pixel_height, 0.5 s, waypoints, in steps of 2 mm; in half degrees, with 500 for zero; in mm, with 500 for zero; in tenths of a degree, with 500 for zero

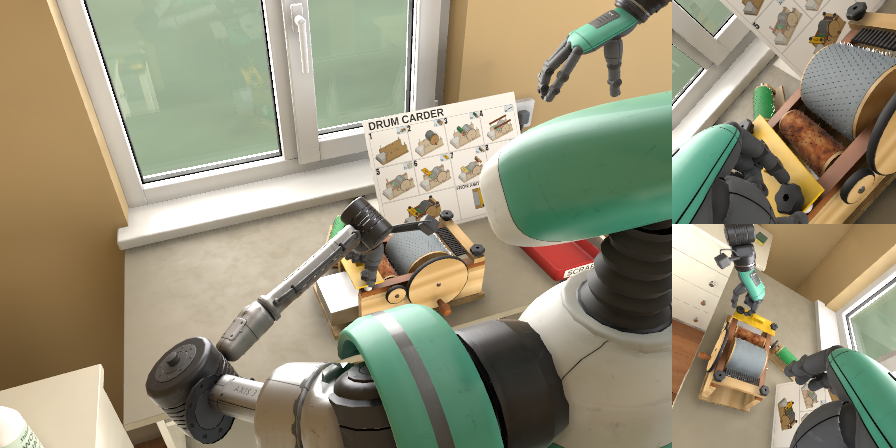R 413 374 867, -1 100 -1, -100 -1 -4, 96, tips 15 -12 123, 21 106 124, 4 106 125, -13 107 122, -28 104 102. L 29 659 736, -1 100 0, 6 0 -100, 17, tips 16 -26 125, 15 -70 125, 6 -45 70, -9 -41 62, -22 -40 57. Base. Camera 1655, -3 59 80, 100 5 0

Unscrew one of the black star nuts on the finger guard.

R581091640 L368272498500500500486t483490499i516510499m500500500l500500500 B500500500
